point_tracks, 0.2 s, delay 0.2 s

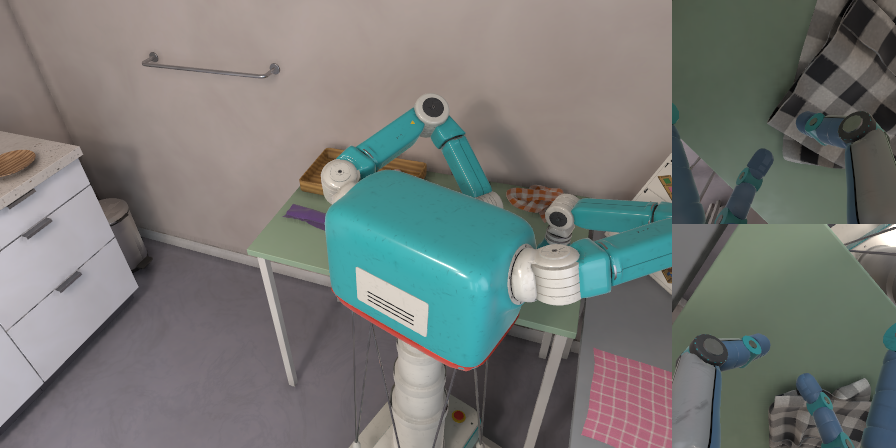R 567 138 1364, 9 78 62, -88 -22 41, 32, tips 0 -23 123, 96 0 109, 0 23 124, -96 0 109. L 404 117 1462, 9 75 65, 16 -66 74, 29, tips 0 21 123, 96 0 108, 0 -21 123, -96 0 108. Base. Camera 1095, -9 -78 -62
0: (555.9, 240.4, 1.290)
1: (558.2, 277.4, 1.353)
2: (537.6, 272.2, 1.375)
3: (0.000, -0.023, 0.123)
4: (0.096, 0.000, 0.109)
5: (0.000, 0.023, 0.124)
6: (-0.096, 0.000, 0.109)
10: (480.6, 232.9, 1.384)
11: (476.3, 258.1, 1.480)
12: (477.0, 270.2, 1.444)
13: (0.000, 0.021, 0.123)
14: (0.096, 0.000, 0.108)
15: (0.000, -0.021, 0.123)
16: (-0.096, 0.000, 0.108)
base: (0.000, 0.000, 0.000)

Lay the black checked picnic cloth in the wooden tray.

0: (556.4, 240.5, 1.290)
1: (558.6, 277.5, 1.353)
2: (538.1, 272.2, 1.375)
4: (0.097, 0.000, 0.109)
5: (0.000, 0.022, 0.124)
6: (-0.096, 0.000, 0.108)
10: (481.0, 235.6, 1.385)
11: (477.3, 260.3, 1.481)
12: (477.2, 272.6, 1.446)
14: (0.096, 0.000, 0.109)
16: (-0.097, 0.000, 0.109)
